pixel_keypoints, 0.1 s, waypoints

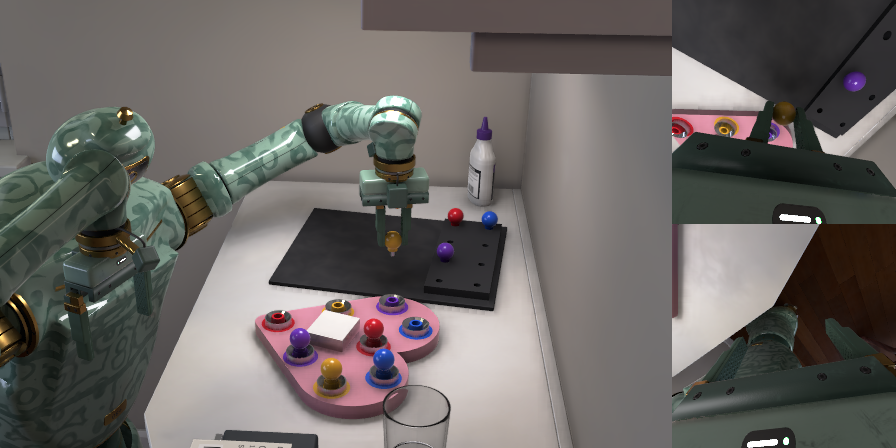R -293 137 1192, 0 90 44, -46 40 -80, 110. L 98 23 1545, 1 89 45, 100 -5 8, 29. Base. Camera 808, -1 -90 -44

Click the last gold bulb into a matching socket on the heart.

R270534500312618500249690500 L545433485554529485532530485 B500500500
